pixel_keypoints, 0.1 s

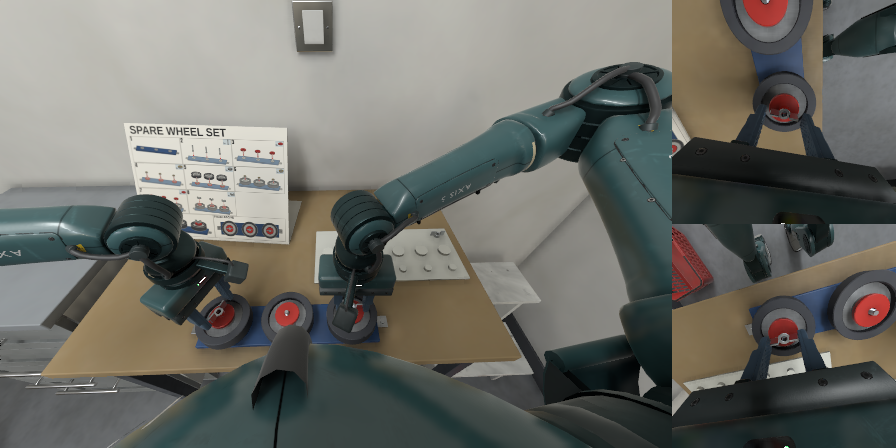R 31 147 413, 0 71 70, -100 0 0, 38. L -219 153 407, 0 71 70, -34 66 -67, 48. Base. Head -10 45. Camera 483, 0 -71 -70

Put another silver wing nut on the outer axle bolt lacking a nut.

R520562502534617502497618501 L348568500 B500500500
